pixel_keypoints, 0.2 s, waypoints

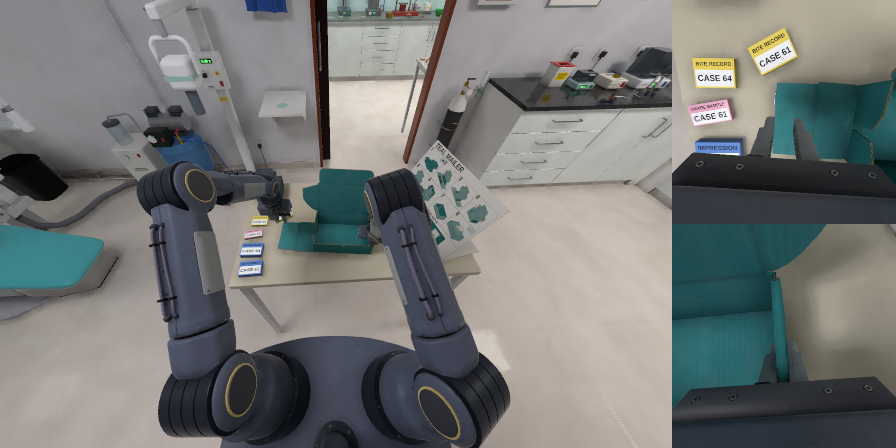R 141 44 942, -1 11 99, 100 6 0, 9. L -219 -15 896, 1 46 89, 100 4 -3, 23. Base. Head 0 52. Camera 791, 0 -62 -78

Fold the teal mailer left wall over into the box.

R538514509530516508534516508 L428472531442497526431496526 B500500500 E500500
